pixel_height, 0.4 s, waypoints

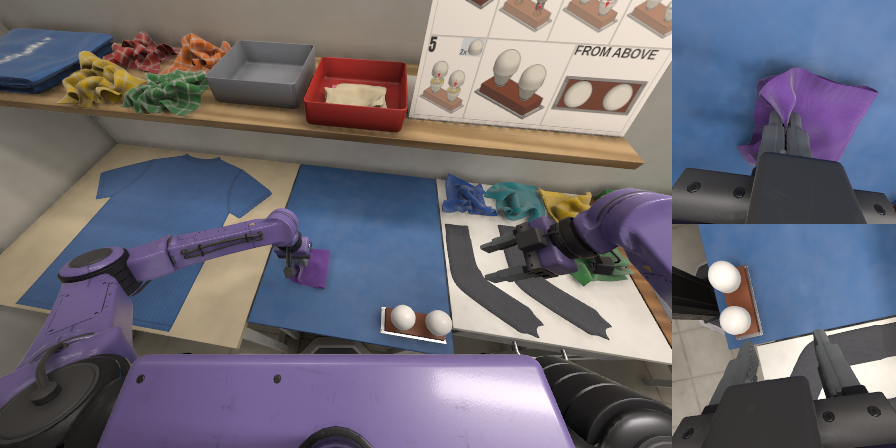R 336 450 190, -41 91 8, 20 0 98, 60. L -108 675 289, 14 99 -1, 99 -14 -7, 6. Base. Head 0 57. Camera 696, 0 84 54, 100 0 0

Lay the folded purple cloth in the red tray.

R491261245 L302261013500500500497 B500500500 E501500
